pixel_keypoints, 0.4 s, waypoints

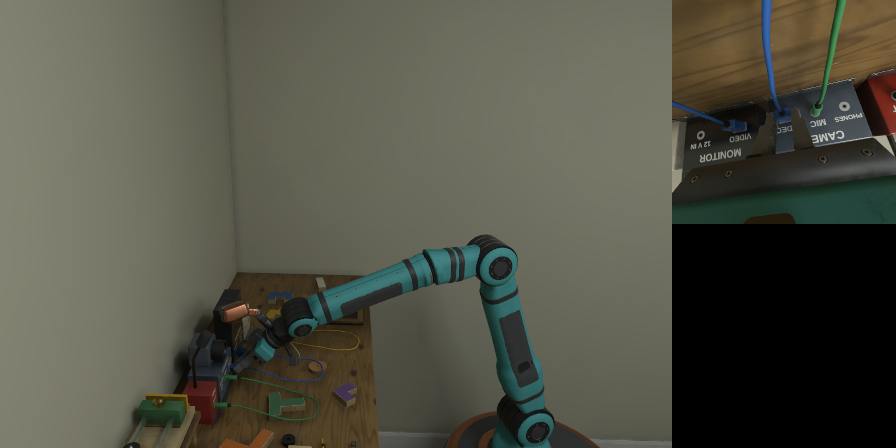R -263 385 1363, -74 63 24, -4 32 -95, 20. Camera 1731, 2 -95 -32

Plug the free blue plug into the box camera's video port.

R431673502401705494400712508
